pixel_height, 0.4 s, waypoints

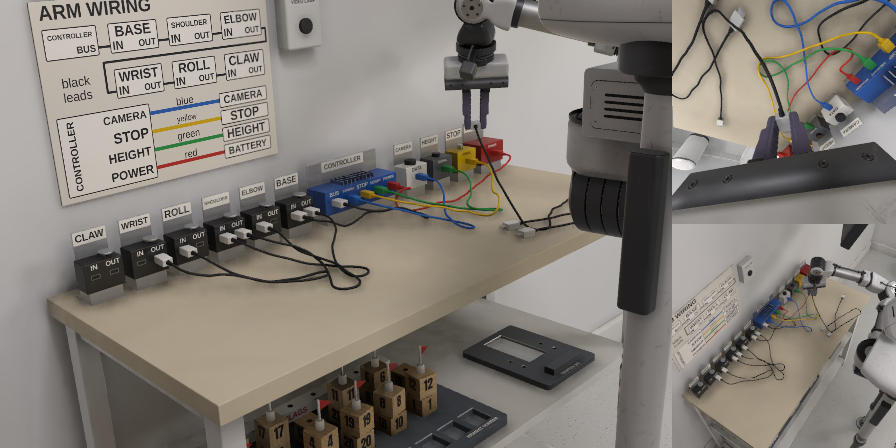R 241 288 1450, 3 97 24, -100 1 9, 17. Base. Camera 460, -2 31 95, 100 6 0

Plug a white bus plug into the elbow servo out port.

R447118191499475500483 B500500500
